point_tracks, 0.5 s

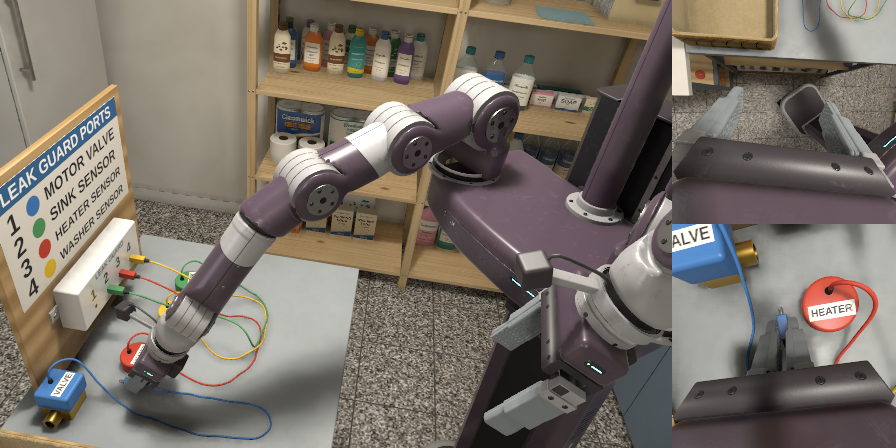R -355 277 955, -58 61 53, 15 -57 81, 12. L 171 152 541, -48 59 64, 29 -59 76, 94. Base. Camera 832, 10 -81 -58
0: (163.2, 345.9, 0.891)
1: (131.1, 386.3, 0.942)
2: (139.1, 372.0, 0.967)
10: (600.9, 316.6, 0.464)
11: (507.8, 332.2, 0.584)
12: (502.6, 423.6, 0.498)
base: (0.000, 0.000, 0.000)

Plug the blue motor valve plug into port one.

0: (160.1, 298.9, 0.856)
1: (128.5, 340.6, 0.912)
2: (133.7, 331.9, 0.928)
10: (601.0, 316.6, 0.464)
11: (507.8, 332.3, 0.584)
12: (502.7, 423.6, 0.498)
